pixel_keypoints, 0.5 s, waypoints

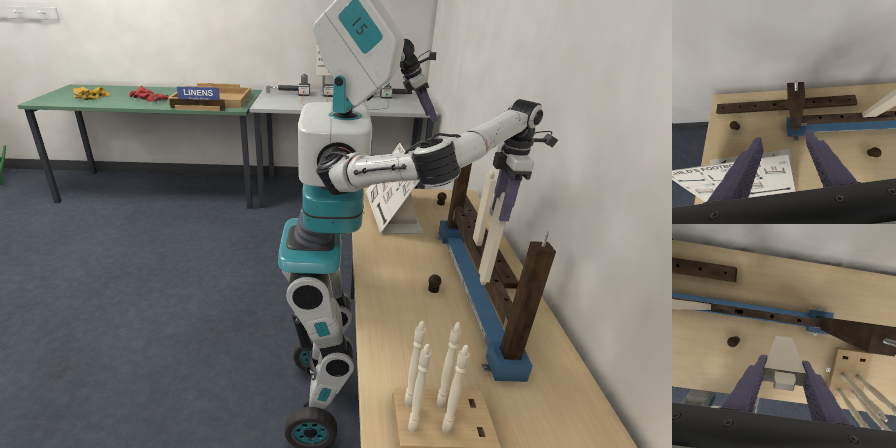R 437 -34 1166, -4 87 48, -1 48 -88, 51. L 355 -408 1640, 48 74 47, 9 50 -86, 65. Base. Camera 958, 3 -87 -49

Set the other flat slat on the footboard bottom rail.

R674389592661441583668455594 L581293500597341500590331500 B500500500
